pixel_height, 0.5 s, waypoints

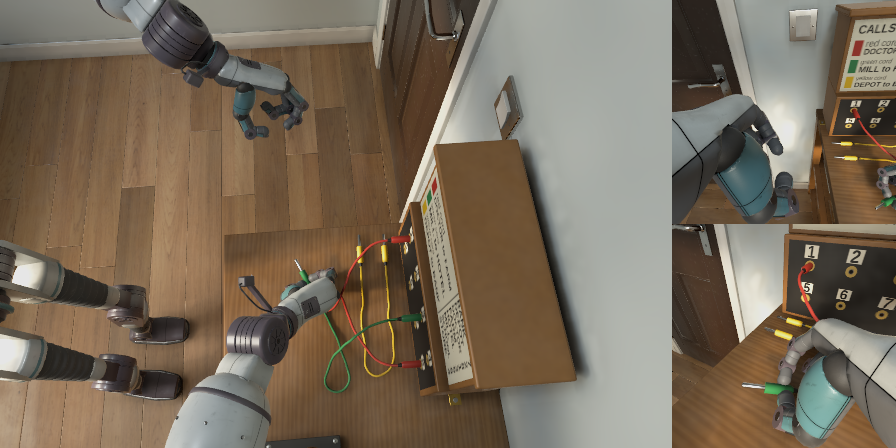R -39 1066 281, -12 88 47, 97 0 25, 0, tips 23 42 134, 33 67 135, 9 54 82. L -101 846 526, 17 89 -42, -92 -1 -39, 14, tips 24 -34 133, 26 -83 135, 9 -54 93. Base. Camera 1078, 2 93 37, 100 -2 0

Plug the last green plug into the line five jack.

R310275047499538501500t502513495i497489494m500502497 L276131232t500500500i500500500m500499499 B500500500
